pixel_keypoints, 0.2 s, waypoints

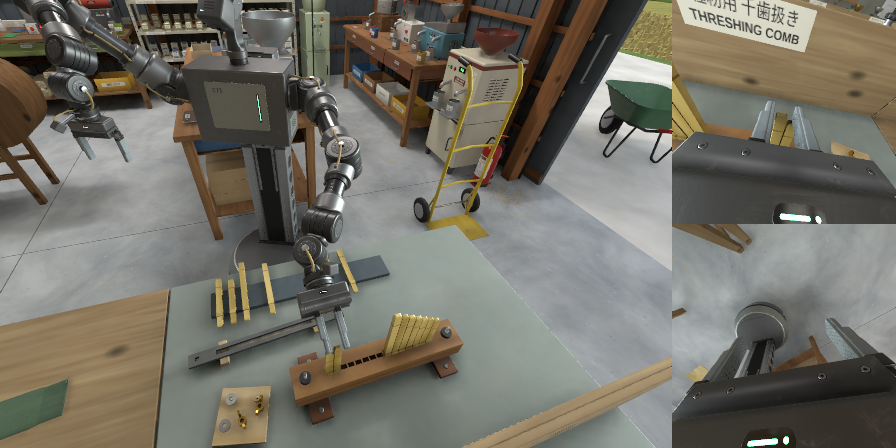R -709 -212 946, -2 74 67, -100 -8 5, 110. L 1 246 614, 29 84 -47, -95 20 -23, 26. Base. Camera 769, 3 -74 -67

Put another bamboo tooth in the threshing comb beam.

R254342500 L481587516486672518506663517 B500500500
